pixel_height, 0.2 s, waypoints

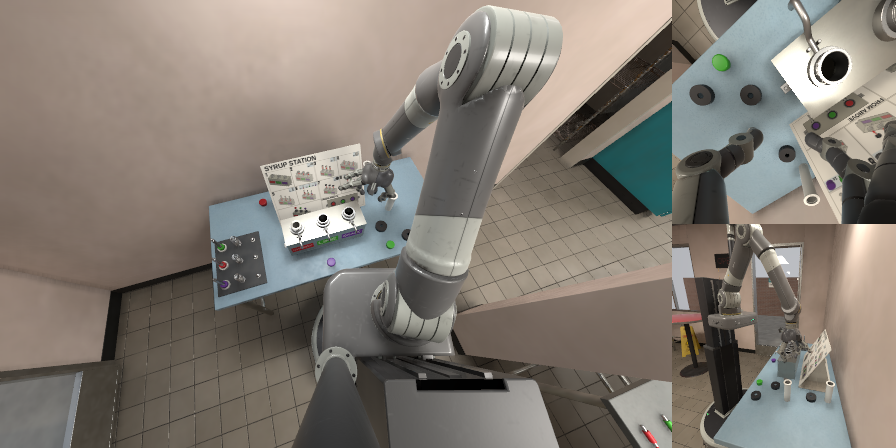R 147 765 523, -3 100 1, -92 -3 39, 56, tips 0 -40 175, 30 125 157, 0 39 178, -30 124 157. Base. Head 0 63. Camera 944, 0 89 45, 100 0 0

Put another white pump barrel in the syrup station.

R383190169500505499501t500500500i500500500m500500500r500499501 B500500500
